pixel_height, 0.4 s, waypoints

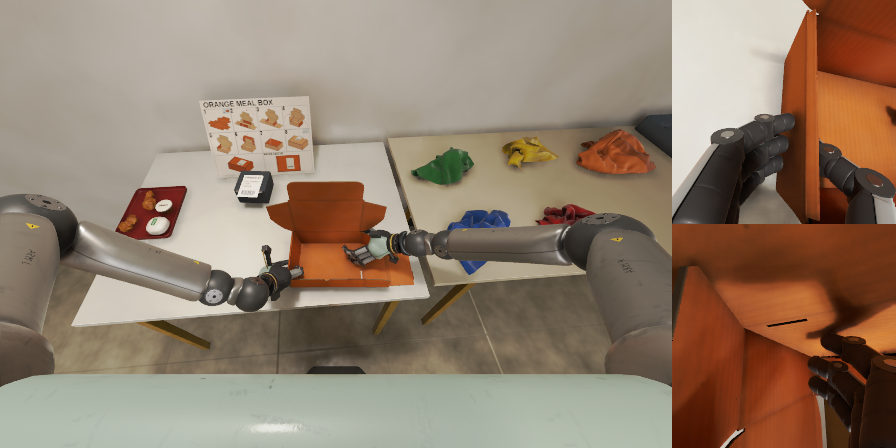R 60 736 441, -73 59 34, -38 6 -92, 53, tips 0 -40 145, 23 42 147, 0 30 147, -23 31 147. L -151 732 344, 17 77 62, 98 -22 0, 11, tips 0 27 144, 23 1 144, 0 -2 144, -23 -5 145. Base. Head 0 54. Camera 775, 0 81 58, 100 0 0

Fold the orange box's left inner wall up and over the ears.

R362238055490513491520t500494500i500502500m500514500r500513500 L288269039500500499489t500473489i500508496m500512495r500510496 B500500500
